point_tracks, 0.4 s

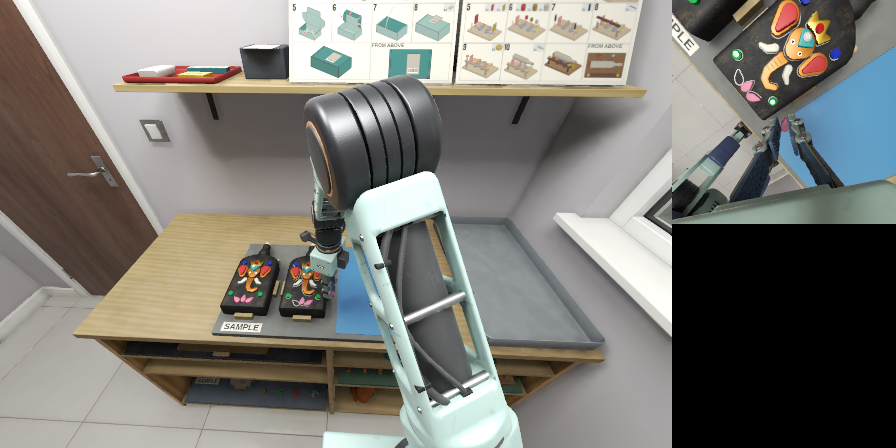R -19 193 733, 0 77 64, 39 -58 71, 15. Base. Camera 734, 0 -77 -64
0: (328.0, 260.9, 0.657)
1: (326.2, 292.9, 0.721)
2: (331.0, 283.8, 0.746)
base: (0.000, 0.000, 0.000)

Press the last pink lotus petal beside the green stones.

0: (294.2, 264.9, 0.646)
1: (296.0, 296.5, 0.711)
2: (300.4, 288.3, 0.733)
